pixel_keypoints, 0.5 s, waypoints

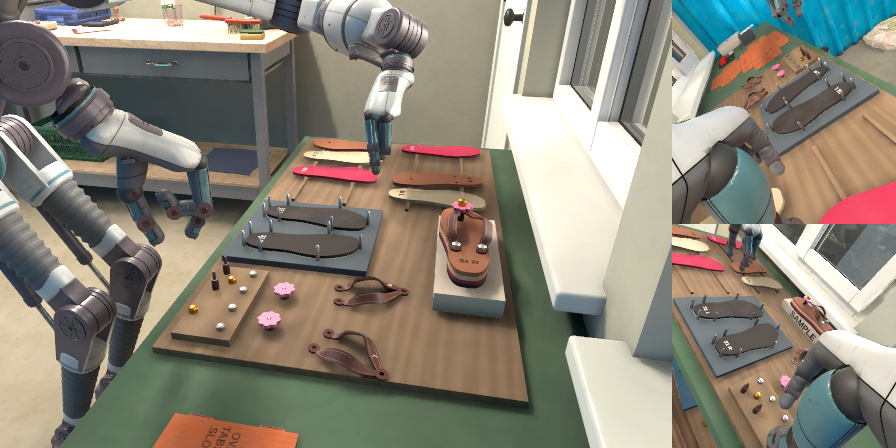R -211 6 690, -1 88 47, 95 -15 28, 12, tips 22 35 153, 23 81 155, 8 55 93. L 86 -133 1065, 0 89 46, 21 -45 87, 36, tips 21 -20 153, 22 -97 155, 9 -55 92. Base. Camera 464, 0 -88 -47

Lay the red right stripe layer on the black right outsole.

R324374500323508499353503501t500500500i500500500m500500500 L594287620590360614589372615t500501500i500499500m500500500 B500500500
